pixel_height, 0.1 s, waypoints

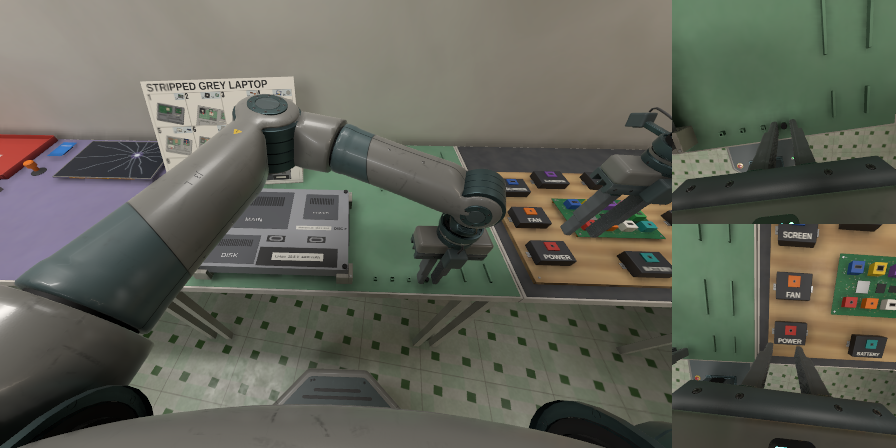R 514 408 309, 0 100 0, 99 0 -12, 40. L 213 523 256, 0 100 -1, 100 -1 -4, 22. Base. Camera 546, 0 78 62, 100 0 0

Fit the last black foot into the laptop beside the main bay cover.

R581228138 L427276023501500500478 B500500500
